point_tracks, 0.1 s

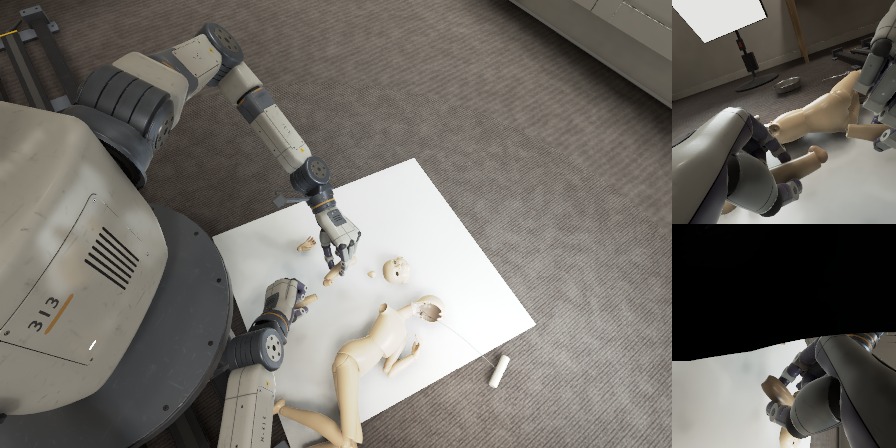R -77 172 832, 51 22 83, -32 -85 42, 7, tips 16 31 124, 16 61 126, 7 45 62, -10 43 56, -22 42 51. L 3 102 876, 2 89 45, -68 -32 66, 10, tips 15 -29 124, 15 -62 125, 6 -45 63, -10 -43 56, -22 -42 50. Base. Camera 908, 3 -48 -88
0: (263.5, 298.5, 0.733)
1: (301.9, 307.2, 0.826)
2: (298.4, 295.6, 0.838)
3: (0.016, 0.031, 0.124)
4: (0.016, 0.061, 0.126)
5: (0.007, 0.045, 0.062)
6: (-0.010, 0.043, 0.056)
7: (-0.022, 0.042, 0.051)
10: (335.4, 220.7, 0.821)
11: (332.0, 264.5, 0.885)
12: (340.7, 269.7, 0.866)
13: (0.015, -0.029, 0.124)
14: (0.015, -0.062, 0.125)
15: (0.006, -0.045, 0.063)
16: (-0.010, -0.043, 0.056)
17: (-0.022, -0.042, 0.050)
base: (0.000, 0.000, 0.000)

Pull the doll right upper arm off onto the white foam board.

0: (263.9, 292.6, 0.750)
1: (294.3, 303.1, 0.852)
2: (291.3, 295.1, 0.860)
3: (0.016, 0.040, 0.122)
4: (0.018, 0.051, 0.123)
5: (0.007, 0.045, 0.063)
7: (-0.022, 0.042, 0.052)
10: (332.8, 220.2, 0.829)
11: (329.3, 261.5, 0.899)
12: (335.9, 264.9, 0.889)
13: (0.016, -0.038, 0.122)
14: (0.016, -0.054, 0.123)
16: (-0.010, -0.042, 0.056)
